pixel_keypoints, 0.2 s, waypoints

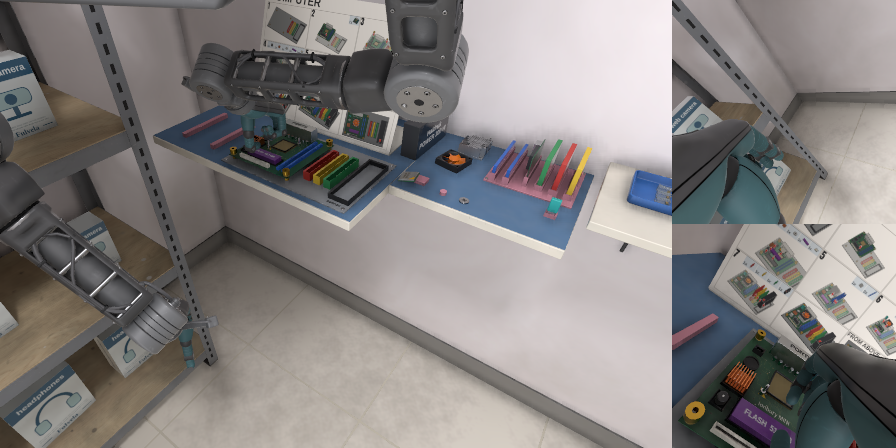R -152 -169 883, 1 75 66, 56 -55 62, 17, tips 17 25 106, 17 69 108, 7 44 74, -10 40 66. L -309 242 851, -1 77 64, 34 60 -72, 96, tips 15 12 123, 21 -106 124, 4 -106 125, -13 -107 122. Camera 1364, 0 -77 -64

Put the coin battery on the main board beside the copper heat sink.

R434305492434392491447379496t500499500i500501500m500500500r500500499 L338615500
